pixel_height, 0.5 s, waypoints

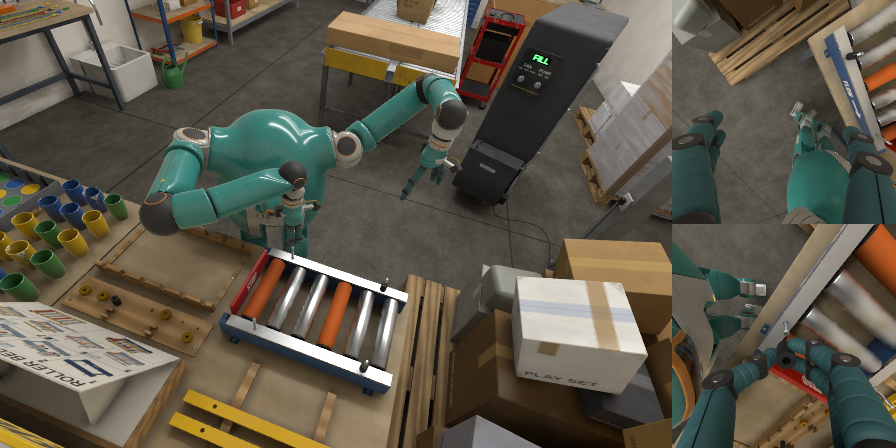R -45 742 613, -1 100 0, 37 0 -93, 9, tips 0 -14 145, 12 12 147, -12 12 146. L 330 592 720, 0 100 0, -78 0 -62, 126, tips 0 75 145, 12 -74 147, -12 -74 147. Base. Camera 930, 9 73 67, 99 -12 0

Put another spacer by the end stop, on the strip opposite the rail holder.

R292242157493500497491t500506498i500493497m500493497 L420186337 B500500500
